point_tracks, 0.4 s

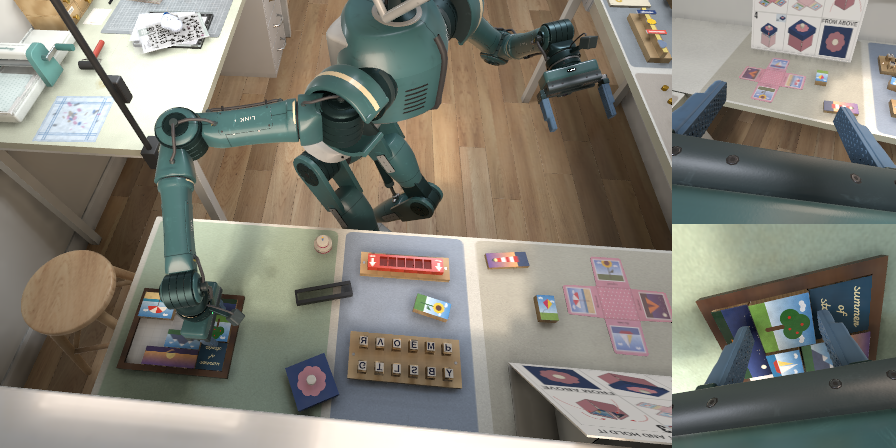R -266 224 880, 3 52 86, -8 85 -51, 66. L 543 -233 879, 18 97 -17, -96 21 16, 110. Base. Camera 907, -2 -51 -86
0: (197.7, 305.8, 0.778)
1: (219.7, 305.5, 0.903)
2: (210.4, 343.8, 0.858)
10: (564.8, 69.1, 0.900)
11: (549.3, 125.3, 0.890)
12: (611.8, 110.4, 0.869)
base: (0.000, 0.000, 0.000)

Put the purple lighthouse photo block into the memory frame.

0: (228.0, 297.1, 0.744)
1: (245.7, 301.3, 0.865)
2: (239.1, 334.2, 0.828)
10: (564.9, 69.1, 0.900)
11: (549.4, 125.2, 0.890)
12: (611.8, 110.3, 0.869)
